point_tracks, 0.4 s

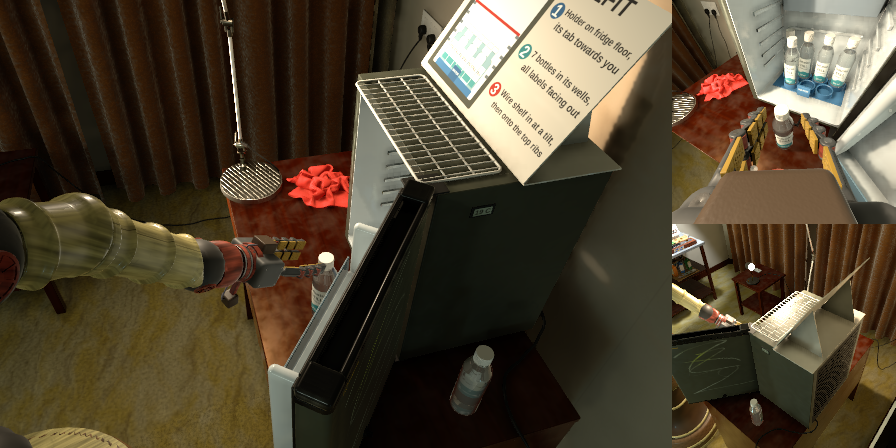R -61 70 1059, 56 2 83, 71 52 -49, 56. Base. Camera 1780, 5 -72 -69
0: (264.4, 260.5, 0.959)
1: (291.8, 247.8, 1.077)
2: (317.6, 268.7, 1.040)
base: (0.000, 0.000, 0.000)

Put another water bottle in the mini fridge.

0: (277.7, 249.3, 1.001)
1: (306.6, 239.6, 1.117)
2: (329.5, 261.0, 1.076)
